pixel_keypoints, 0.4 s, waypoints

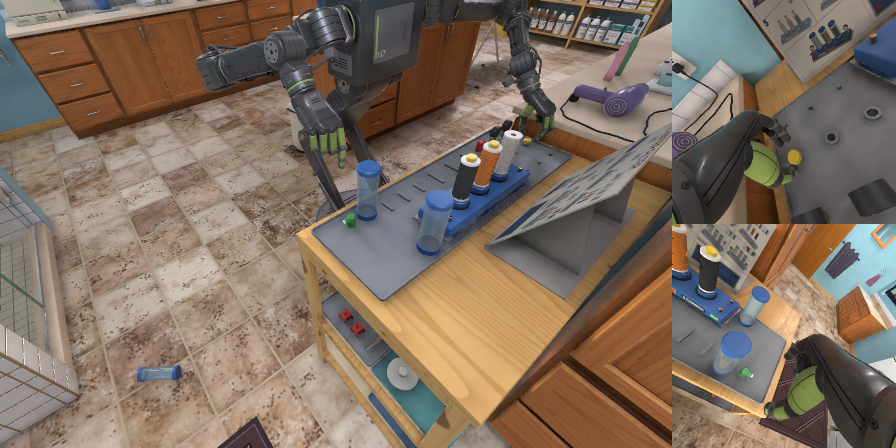R -17 -157 706, 5 71 70, 61 53 -58, 52, tips 15 1 124, 15 92 126, 6 44 75, -10 40 66, -22 39 60. L 657 -305 1059, 6 74 67, -61 -50 61, 37, tips 15 -21 125, 24 -73 126, 6 -72 126, -10 -40 66, -21 -39 60. Base. Camera 1379, -3 -71 -70

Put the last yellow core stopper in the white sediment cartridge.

R488316500482384503502405497t500500500m500500501r500500499l500500500 L703320514684369508696375518t500492500i500509500m500510500r500499499l500500499 B500500500
